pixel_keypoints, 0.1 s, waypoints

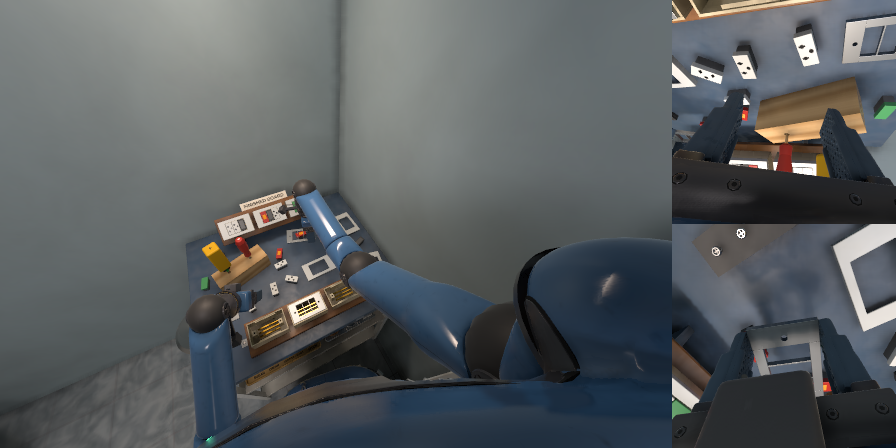R -102 34 894, 0 63 78, 17 77 -62, 63. L -275 220 683, -5 16 99, -99 9 -7, 72. Base. Camera 806, 0 -63 -78

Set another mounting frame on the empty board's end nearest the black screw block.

R470469459472491460474513467 L387608443 B500500500
